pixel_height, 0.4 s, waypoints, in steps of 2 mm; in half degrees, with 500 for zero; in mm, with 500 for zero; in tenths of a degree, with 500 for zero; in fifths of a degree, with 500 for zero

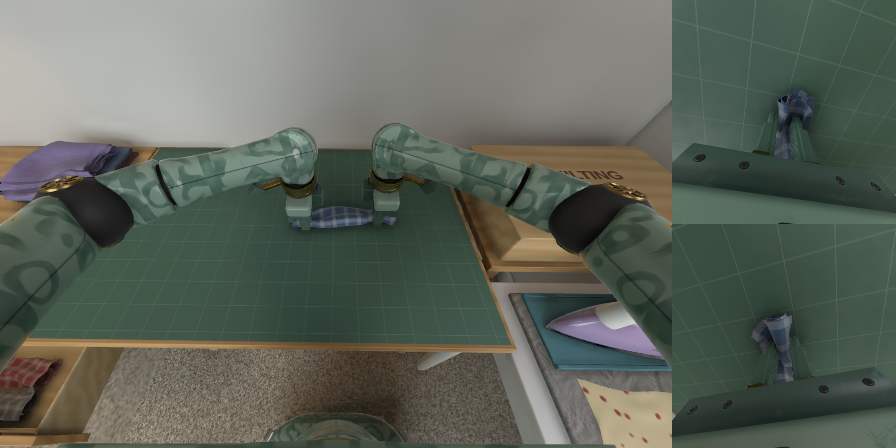R 101 468 395, -1 100 8, 0 8 -100, 18. L -72 467 380, 1 100 8, 1 -8 100, 18. Base. Head 0 52. Camera 1284, 0 78 62, 100 0 0

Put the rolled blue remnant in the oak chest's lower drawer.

R376215407498500500489 L305220406498500500489 E500500
